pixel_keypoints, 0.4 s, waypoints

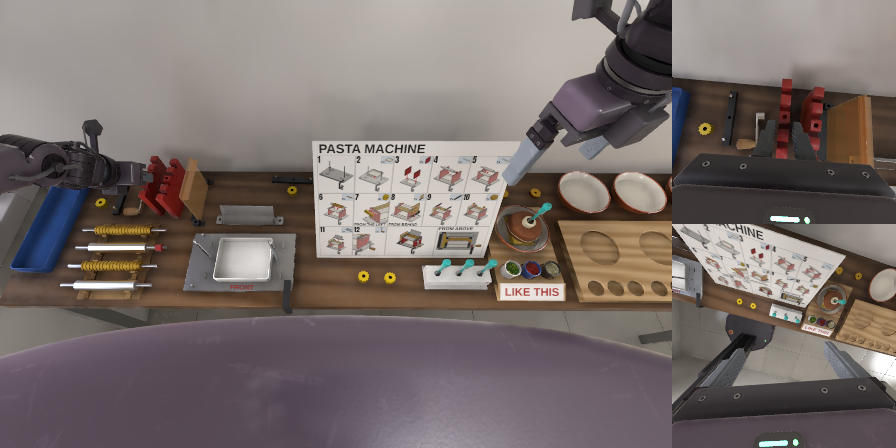R 277 -81 412, 0 45 89, 94 -31 16, 110. L -473 -113 784, 0 -5 100, 100 0 0, 23. Base. Head 0 63. Camera 769, 0 -45 -89

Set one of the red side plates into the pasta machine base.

R790286501671426501756384501 L284425559324432550307432550 B500500500
